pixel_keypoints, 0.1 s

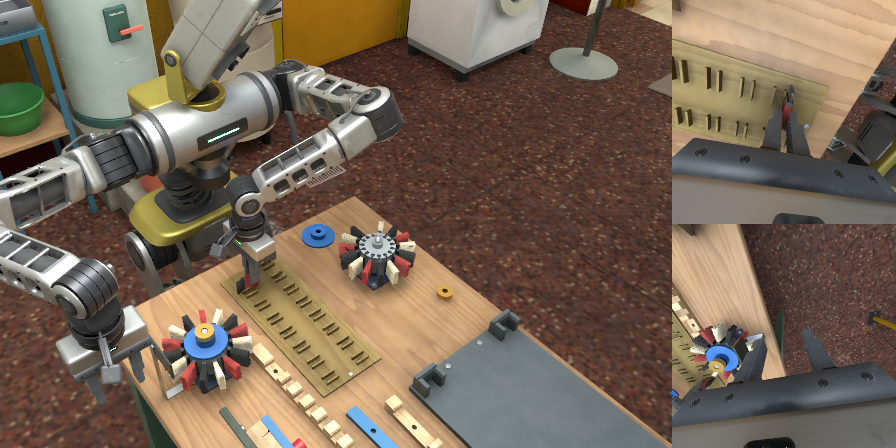R -321 236 957, -2 74 67, -78 40 -47, 50. L -171 104 1330, -2 74 67, -67 -51 54, 8. Base. Camera 1010, 2 -74 -67

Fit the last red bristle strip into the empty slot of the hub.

R266660500 L412502494414562492419571496
